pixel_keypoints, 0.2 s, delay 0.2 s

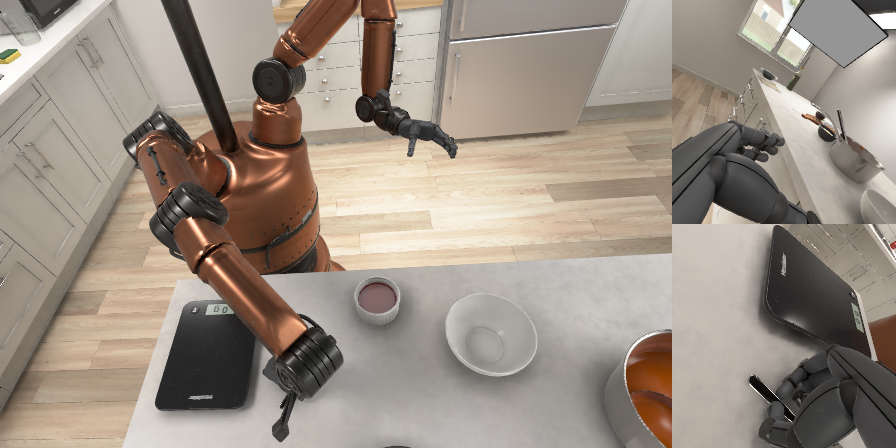R -81 302 697, 24 72 66, -78 -26 57, 1, tips 14 27 90, 16 45 91, 5 36 63, -9 34 56. L 217 -166 871, 9 82 -57, -99 11 -1, 81, tips 13 10 103, 18 -89 104, 3 -89 105, -11 -90 102. Camera 709, -11 -66 -75

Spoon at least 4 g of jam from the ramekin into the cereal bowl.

R432699501458750503452744499t501507498i501497498m500500496r500500497 L583338500
